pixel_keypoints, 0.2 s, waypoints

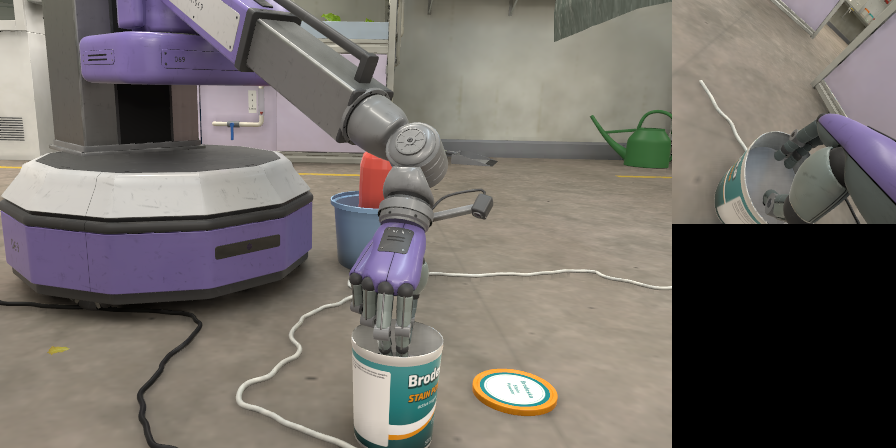R 73 136 663, -2 97 23, -35 21 -91, 34, tips 15 23 122, 24 72 123, 7 72 123, -8 31 78, -18 32 68. Camera 402, 2 -97 -23

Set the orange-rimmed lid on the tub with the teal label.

R581490504581629507570657500t500497500i500502500m500503500r500500500l500500501
